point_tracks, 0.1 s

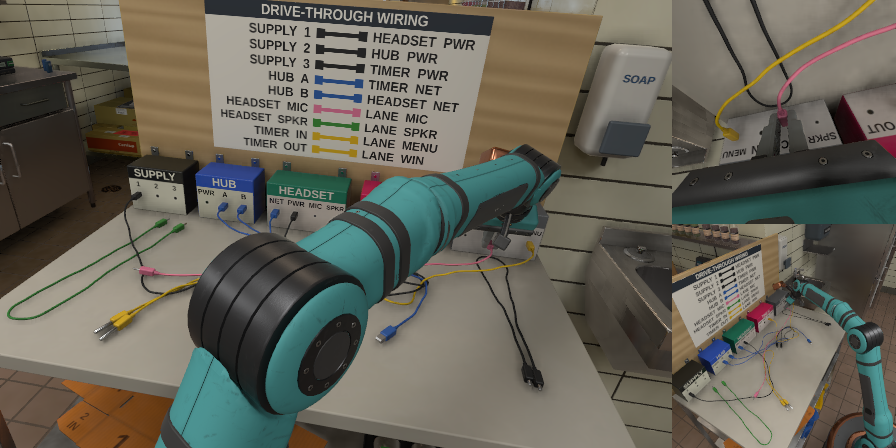R 331 39 918, 3 54 84, -99 -12 11, 12. Base. Camera 490, 6 -89 -46
0: (507.2, 209.1, 0.817)
1: (497.5, 242.1, 0.916)
2: (482.2, 240.2, 0.920)
base: (0.000, 0.000, 0.000)

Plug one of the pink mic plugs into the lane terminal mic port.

0: (505.8, 208.6, 0.824)
1: (493.5, 241.1, 0.923)
2: (483.9, 239.9, 0.925)
